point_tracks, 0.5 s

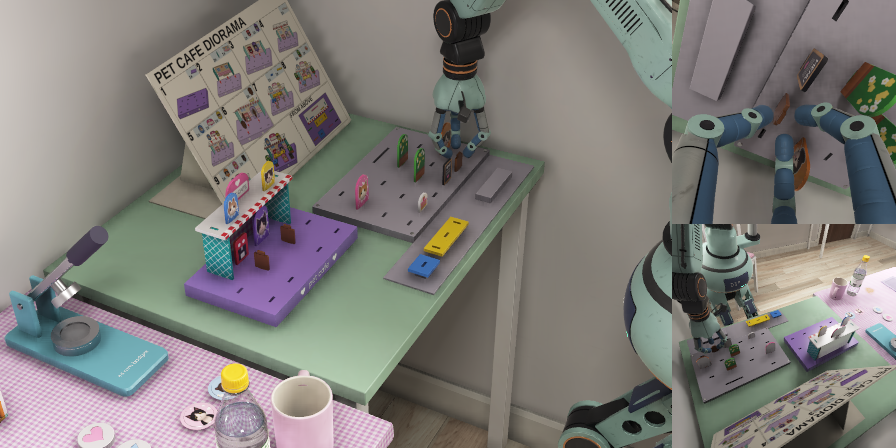R 221 -140 1835, 4 82 56, -86 -26 44, 24, tips 0 -20 146, 17 10 146, -17 10 146. Base. Camera 981, -4 -82 -57
0: (458.4, 87.2, 1.768)
1: (467.3, 149.1, 1.826)
2: (445.4, 143.8, 1.845)
3: (0.000, -0.020, 0.146)
4: (0.017, 0.010, 0.146)
5: (-0.017, 0.010, 0.146)
base: (0.000, 0.000, 0.000)

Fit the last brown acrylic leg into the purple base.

0: (457.8, 95.5, 1.776)
1: (466.7, 156.8, 1.835)
2: (444.9, 151.3, 1.854)
3: (0.000, -0.021, 0.146)
4: (0.017, 0.010, 0.147)
